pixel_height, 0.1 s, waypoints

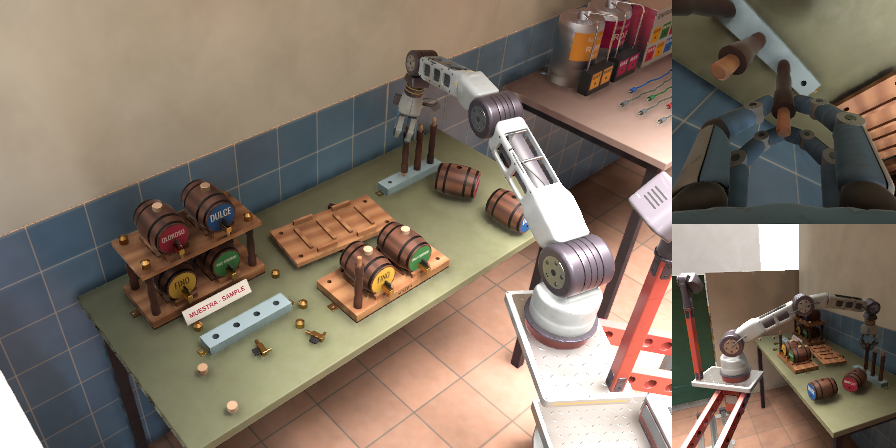R 213 1146 1872, -17 98 2, -10 0 -100, 16, tips 19 -16 145, 18 16 145, -18 5 141, -18 -5 141. Base. Camera 1329, 0 63 78, 100 0 0

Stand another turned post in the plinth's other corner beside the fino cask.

R401130198500501499485t500526486i500463478m500476484r500524484 B500500500
